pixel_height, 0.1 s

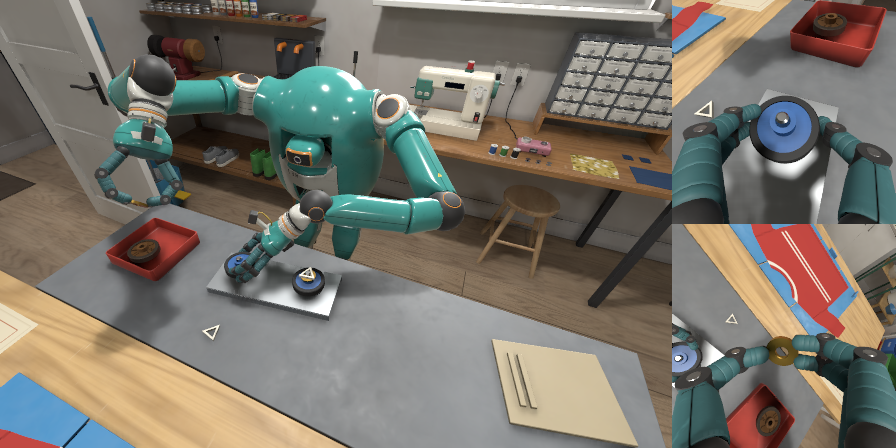R -349 339 453, -9 73 -68, -79 -47 -40, 23, tips 0 -24 130, 12 16 131, -12 17 131. L -221 558 522, -78 61 -14, -8 12 99, 63, tips 0 43 146, 12 -33 146, -12 -41 147. Base. Camera 617, 1 64 77, 100 -1 0

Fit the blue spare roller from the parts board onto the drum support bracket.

R150212255514499496485t500509495i500496498m500494497 L241264052500500500485t500496500i500503500m500504500 B500500500
